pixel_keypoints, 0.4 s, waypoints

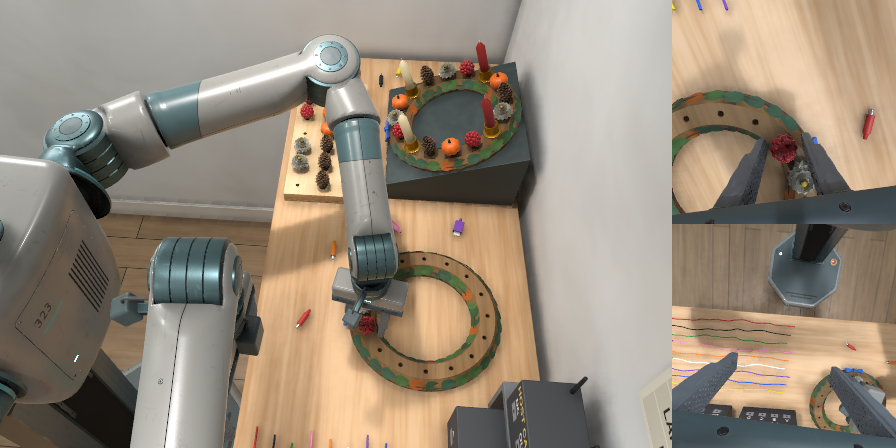R -126 196 735, 0 57 82, 14 -81 57, 128. L 61 201 1134, 0 57 82, -96 -22 16, 49. Base. Camera 1091, -1 -57 -82

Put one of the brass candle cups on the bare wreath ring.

R386669500 L532601486515639487546651488 B500500500
